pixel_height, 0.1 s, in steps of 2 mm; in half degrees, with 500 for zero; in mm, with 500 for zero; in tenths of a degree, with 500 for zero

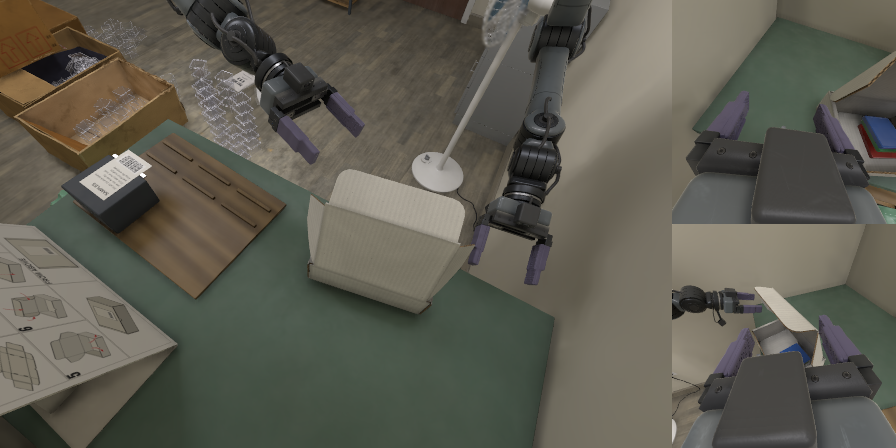R 24 346 364, 69 24 -69, -68 -11 -72, 94. L 344 501 224, -31 38 -87, -94 0 34, 94. Base. Camera 1457, 7 85 52, 100 -8 0

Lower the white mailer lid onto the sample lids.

R316143547501528495500 L505275484497502502500 B500500500
